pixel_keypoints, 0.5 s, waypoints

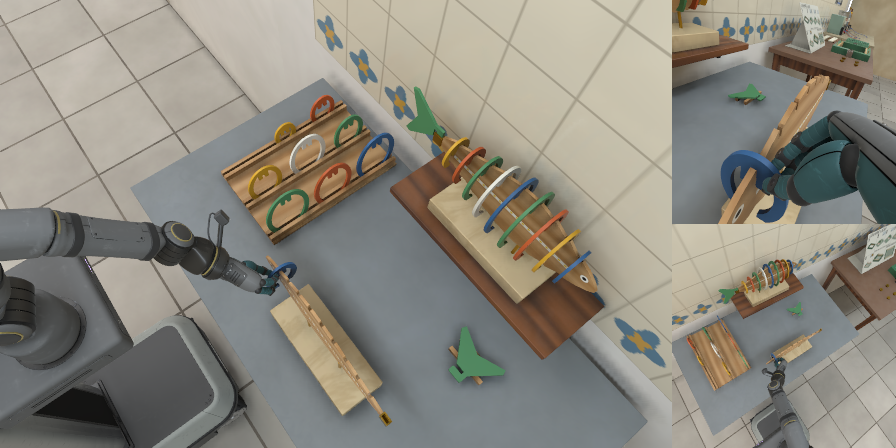R -134 105 1006, 43 5 90, 66 67 -35, 2, tips 13 33 105, 17 48 105, 3 47 105. Base. Camera 1145, -1 -43 -90

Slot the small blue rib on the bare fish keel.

R398580500430567501438583499t500496500i500504500m500504500 B500500500
